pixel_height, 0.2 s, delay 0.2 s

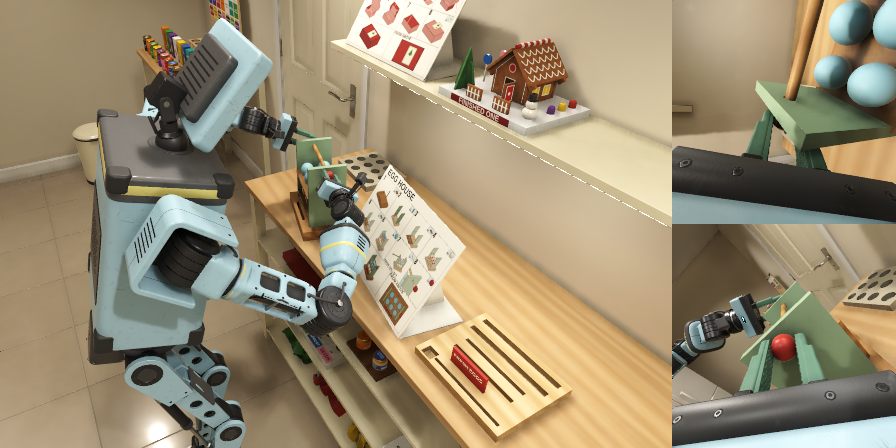R -10 772 1327, -25 0 97, 83 52 21, 27. L -75 768 1556, 88 42 20, -41 91 -10, 24. Base. Camera 999, 1 58 81, 100 -1 0

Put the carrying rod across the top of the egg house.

R328176227500500498515 L310141231499501500476 B500500500
